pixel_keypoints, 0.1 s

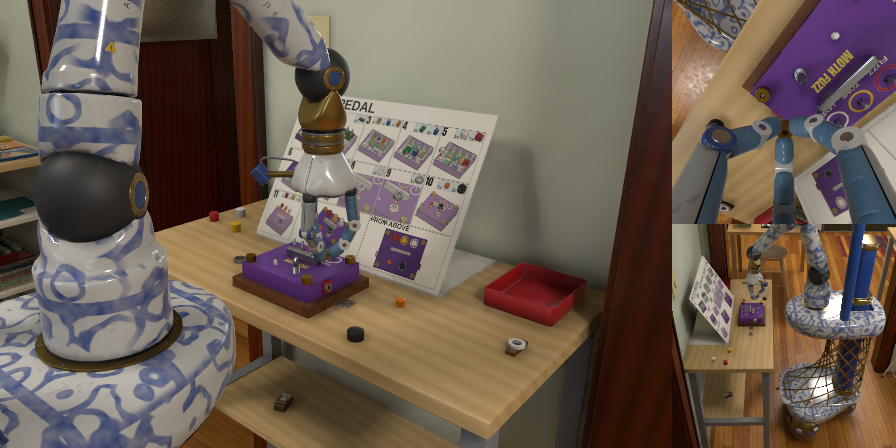R -17 37 917, 1 94 34, 51 -29 81, 10, tips 0 -12 147, 12 7 147, -11 7 146. Base. Camera 432, 0 -94 -34

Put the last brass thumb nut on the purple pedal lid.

R482404519481522522484515516t500507496i491494495m507496496 B500500500
